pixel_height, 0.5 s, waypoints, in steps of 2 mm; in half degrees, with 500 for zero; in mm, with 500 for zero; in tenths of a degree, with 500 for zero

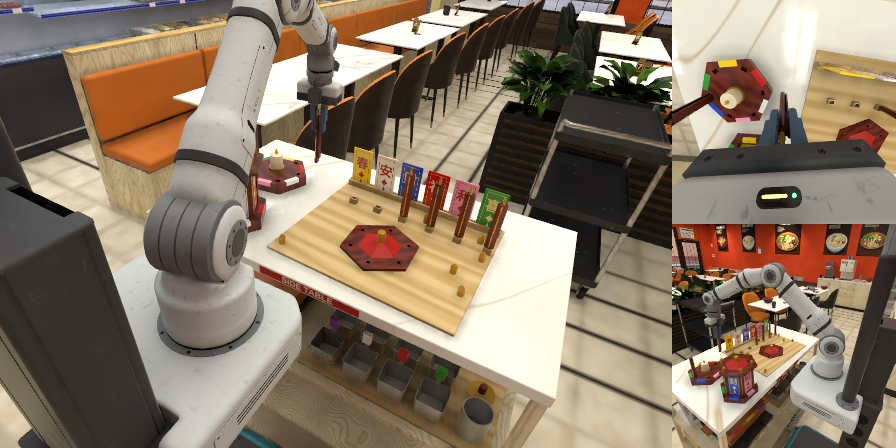R -23 437 1074, 1 100 0, 94 -1 -33, 13. Base. Camera 1528, 3 58 81, 100 -6 0

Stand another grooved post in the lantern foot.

R284116541501589501493 B500500500
